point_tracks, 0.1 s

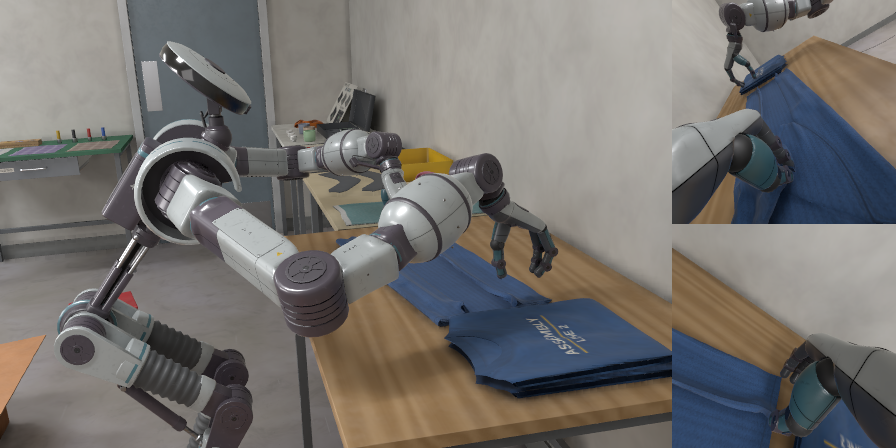R 402 97 1433, 4 96 28, 98 -9 18, 58, tips 21 19 153, 29 97 155, 6 97 154. L 173 13 1877, 5 96 28, -37 -24 90, 0, tips 22 -47 154, 31 -64 155, 4 -60 153. Base. Camera 608, -5 -96 -28
0: (520.3, 214.5, 1.400)
1: (501.5, 269.1, 1.426)
2: (534.5, 265.3, 1.441)
3: (0.021, 0.019, 0.153)
4: (0.029, 0.097, 0.155)
5: (0.006, 0.097, 0.154)
10: (394.5, 186.9, 1.844)
11: (393.8, 226.7, 1.886)
12: (397.0, 228.4, 1.868)
13: (0.022, -0.047, 0.154)
14: (0.031, -0.064, 0.155)
15: (0.004, -0.060, 0.153)
base: (0.000, 0.000, 0.000)

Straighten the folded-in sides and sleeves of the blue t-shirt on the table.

3: (0.022, 0.019, 0.153)
5: (0.006, 0.098, 0.154)
10: (392.6, 185.4, 1.839)
11: (391.9, 225.3, 1.881)
12: (395.0, 227.1, 1.863)
13: (0.026, -0.087, 0.135)
14: (0.028, -0.037, 0.142)
15: (0.007, -0.051, 0.148)
